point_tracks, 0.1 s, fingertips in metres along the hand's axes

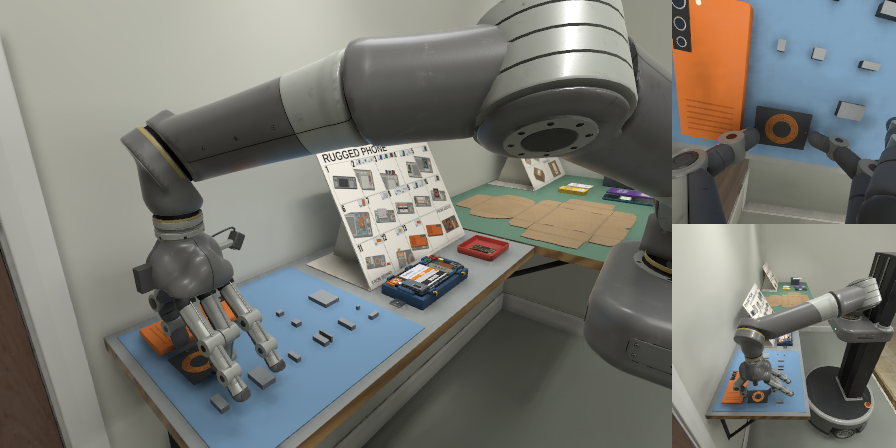R -198 179 550, 1 94 33, 82 18 -55, 61, tips 0 -43 168, 30 125 157, 0 41 170, -30 124 157. Base. Camera 1183, -1 -94 -33
0: (186.3, 271.9, 0.511)
1: (180.7, 337.5, 0.572)
2: (215.7, 357.9, 0.528)
3 thumb: (0.000, -0.043, 0.168)
4 index: (0.030, 0.125, 0.157)
5 middle: (0.000, 0.041, 0.170)
6 ring: (-0.030, 0.124, 0.157)
base: (0.000, 0.000, 0.000)

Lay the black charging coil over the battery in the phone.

0: (187.2, 273.1, 0.513)
1: (181.3, 338.4, 0.574)
2: (216.3, 358.9, 0.529)
